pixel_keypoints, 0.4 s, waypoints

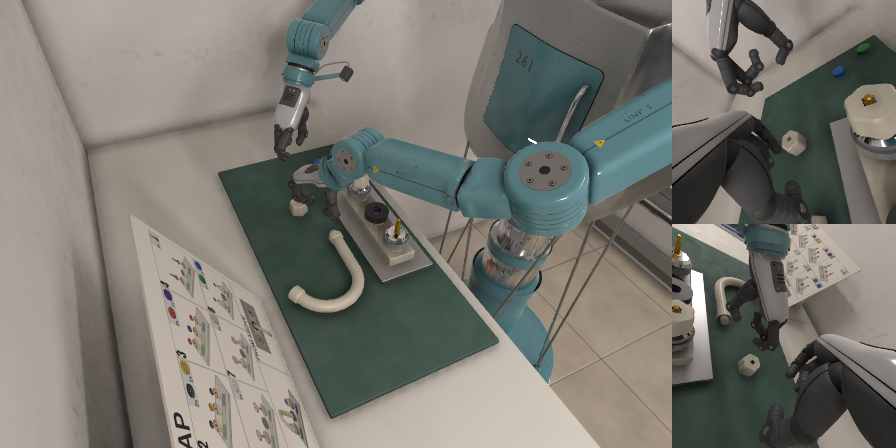R -90 -148 966, -3 71 70, -41 63 -66, 24, tips 16 20 107, 16 74 108, 6 43 74. L -43 -27 921, -3 71 70, 80 44 -41, 26, tips 16 -18 107, 16 -75 108, 6 -44 74. Base. Camera 1480, 3 -71 -70

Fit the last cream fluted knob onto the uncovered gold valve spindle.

R445315510456384508439400510t500500500i500500500m500500499 L459393544471473538452457540t500500500i500500500m500500500 B500500500
